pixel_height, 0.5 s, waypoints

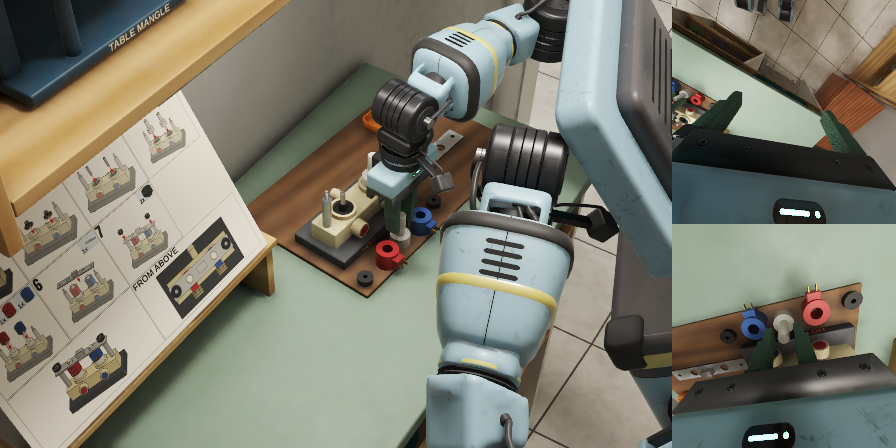R 90 1052 1052, 1 100 0, -63 0 -78, 26. L 169 809 670, 0 100 0, -26 0 -97, 110. Base. Camera 1110, 0 71 70, 100 1 0

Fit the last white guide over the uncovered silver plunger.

R399217058500500500484 L499309301 B500500500
